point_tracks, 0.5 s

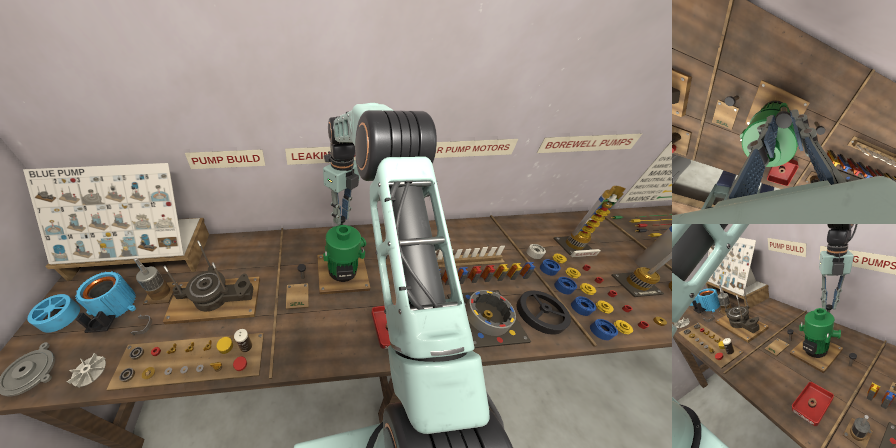R 17 -28 879, 0 75 66, 71 -47 53, 26. Base. Camera 779, 0 -75 -66
0: (340.9, 182.7, 0.800)
1: (335.4, 217.6, 0.867)
2: (345.3, 211.2, 0.891)
base: (0.000, 0.000, 0.000)

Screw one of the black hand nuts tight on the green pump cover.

0: (340.8, 183.3, 0.801)
1: (334.4, 213.4, 0.886)
2: (346.2, 216.2, 0.876)
